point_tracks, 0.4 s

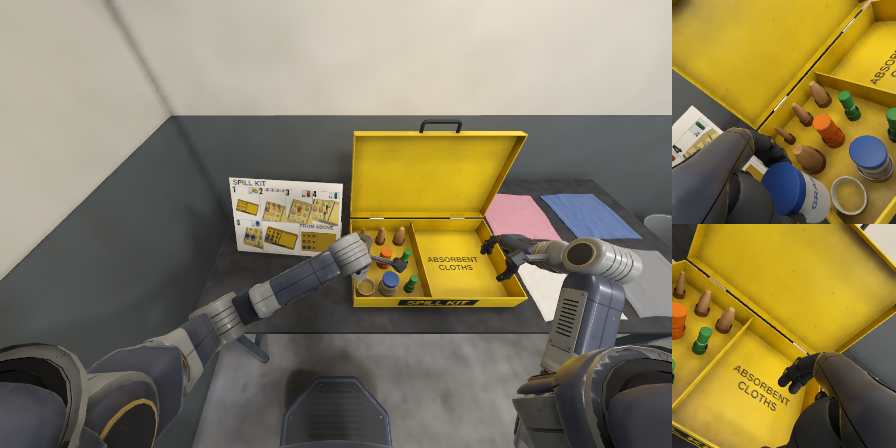R 429 107 609, 0 64 77, 0 -77 64, 66, tips 16 6 124, 24 87 125, 6 88 125, -10 40 66, -22 40 59. L 75 113 668, 0 64 77, -30 73 -61, 48, tips 14 -15 124, 24 -77 125, 6 -79 126, -10 -43 56, -22 -42 51. Base. Head 0 50. Camera 788, 0 -64 -77
0: (520.9, 236.3, 0.517)
1: (500.3, 277.2, 0.582)
2: (486.0, 249.1, 0.637)
3: (0.016, 0.006, 0.124)
4: (0.024, 0.087, 0.125)
5: (0.006, 0.088, 0.125)
6: (-0.010, 0.040, 0.066)
7: (-0.022, 0.040, 0.059)
10: (364.2, 236.9, 0.576)
11: (357.5, 270.6, 0.648)
12: (362.7, 251.6, 0.689)
13: (0.014, -0.015, 0.124)
14: (0.024, -0.077, 0.125)
15: (0.006, -0.079, 0.126)
16: (-0.010, -0.043, 0.056)
17: (-0.022, -0.042, 0.051)
base: (0.000, 0.000, 0.000)
head: (0.001, 0.872)

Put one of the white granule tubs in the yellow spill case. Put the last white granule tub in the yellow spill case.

0: (520.9, 236.3, 0.517)
1: (500.3, 277.2, 0.581)
2: (486.0, 249.2, 0.637)
7: (-0.021, 0.040, 0.059)
10: (373.1, 249.2, 0.620)
11: (366.7, 277.3, 0.696)
12: (370.2, 263.2, 0.728)
13: (0.015, -0.029, 0.122)
14: (0.023, -0.070, 0.124)
15: (0.006, -0.070, 0.124)
17: (-0.021, -0.041, 0.052)
